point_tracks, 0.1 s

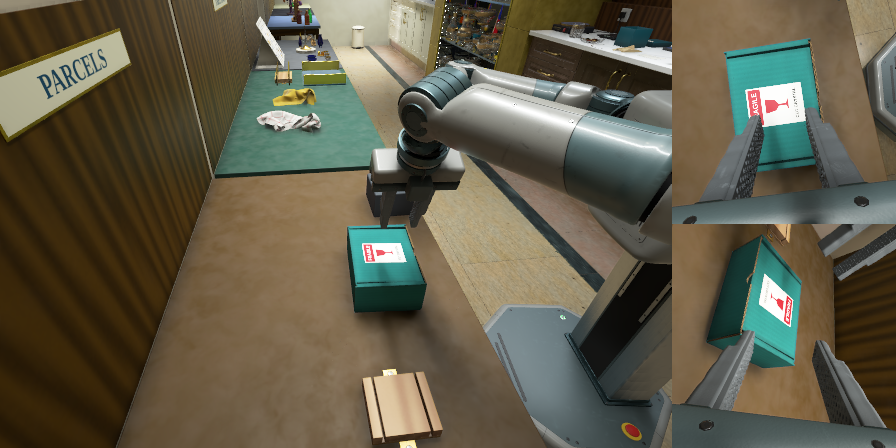R 171 -88 786, -52 80 -29, -65 -59 -48, 61. L 115 -8 635, -1 51 86, 100 -3 4, 44. Base. Camera 1338, 0 -80 -60
0: (433.5, 145.4, 0.821)
1: (419.7, 195.6, 0.806)
2: (400.5, 172.7, 0.767)
10: (411.2, 177.6, 0.532)
11: (415.1, 218.0, 0.636)
12: (380.7, 219.0, 0.634)
base: (0.000, 0.000, 0.000)

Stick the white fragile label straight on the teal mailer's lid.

0: (433.2, 142.3, 0.822)
1: (419.4, 192.3, 0.807)
2: (400.3, 169.2, 0.768)
10: (411.7, 170.1, 0.515)
11: (425.5, 213.1, 0.619)
12: (370.1, 214.7, 0.615)
